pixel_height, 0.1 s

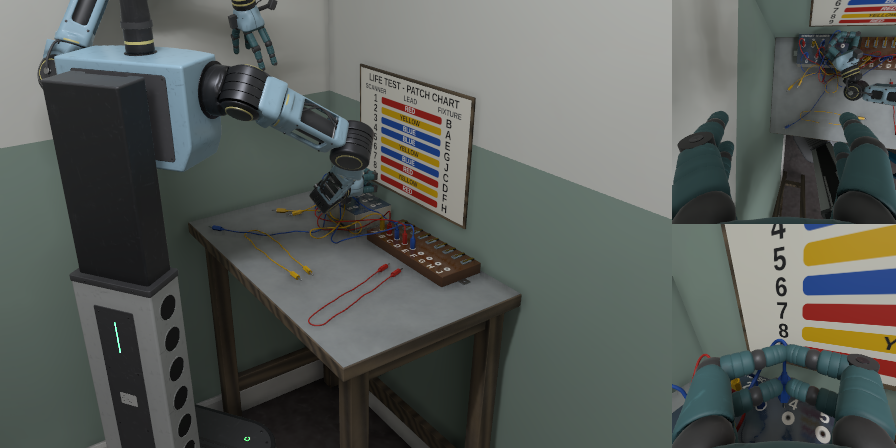R 77 718 1841, 53 4 85, 85 4 -53, 0, tips 19 -3 110, 19 7 110, -19 9 108, -19 -9 109. L -220 354 1786, 9 96 27, 59 17 -79, 112, tips 19 66 131, 19 -66 131, -19 -66 131, -19 66 131. Base. Camera 853, -1 43 90, 100 2 0

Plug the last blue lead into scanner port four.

R365179119498496496500t500514487i500480481m500484485r500517485 L254054500 B500500500
